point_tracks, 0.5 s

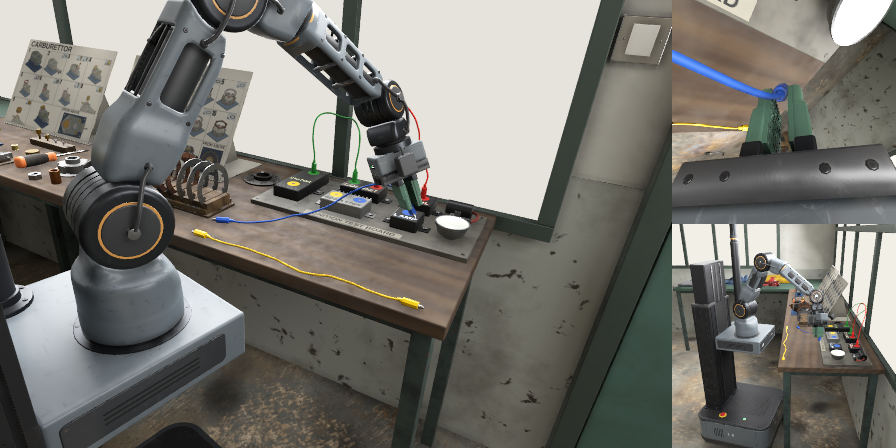R 140 -44 850, 33 90 27, 91 -39 17, 11. Base. Camera 425, 7 -90 -43
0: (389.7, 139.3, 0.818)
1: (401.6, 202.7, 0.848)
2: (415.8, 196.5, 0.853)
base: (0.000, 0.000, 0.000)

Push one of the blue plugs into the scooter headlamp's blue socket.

0: (399.2, 130.4, 0.826)
1: (403.5, 189.4, 0.884)
2: (413.5, 187.2, 0.882)
